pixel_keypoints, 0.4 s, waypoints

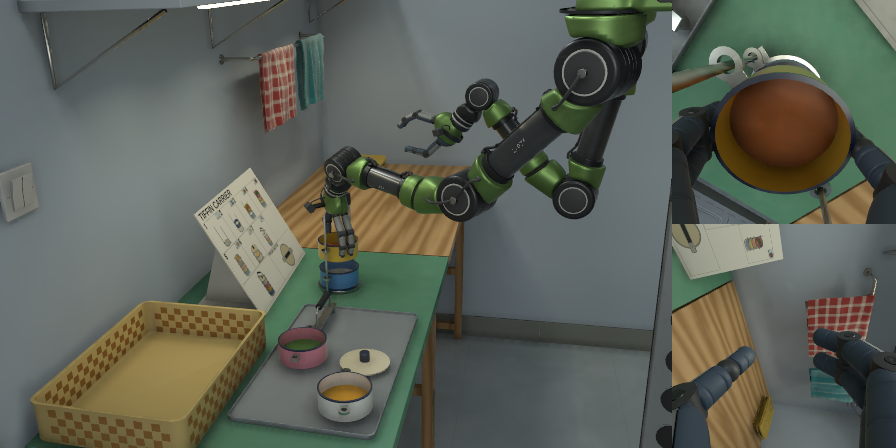R 193 -237 1928, -87 11 48, -24 -94 -23, 49, tips 0 -34 145, 12 33 146, -12 33 146. L 3 51 1857, 6 95 32, -40 -27 88, 95, tips 0 56 146, 12 -56 147, -12 -56 147. Base. Camera 787, -4 -94 -33

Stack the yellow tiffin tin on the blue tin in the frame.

R611356499572389500567347500t500500500i500501500m500501500 L499480506492535508510557505t500502500i500498500m500498500 B500500500
